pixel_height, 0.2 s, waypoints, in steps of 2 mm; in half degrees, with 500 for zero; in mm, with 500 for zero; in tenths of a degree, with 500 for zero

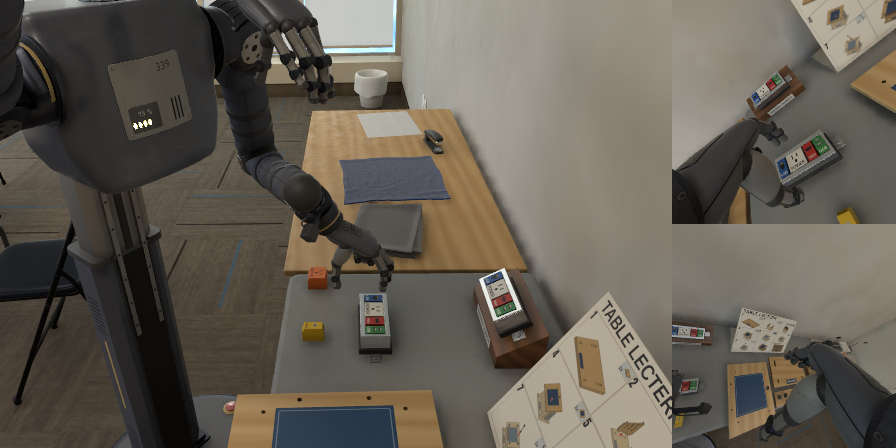R -63 207 732, 0 100 0, 79 0 -61, 96, tips 15 -12 123, 21 106 124, 4 106 125, -13 107 122, -28 104 102. L 33 655 896, 1 100 0, -100 1 2, 74, tips 15 -2 124, 24 -91 126, 6 -91 126, -10 -41 61, -22 -39 56. Base. Camera 1517, -1 50 87, 100 2 0

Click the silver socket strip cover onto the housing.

R291082655 L346272444500500500498t500499500i500501500m500501500r501502504l500499501 B500500500
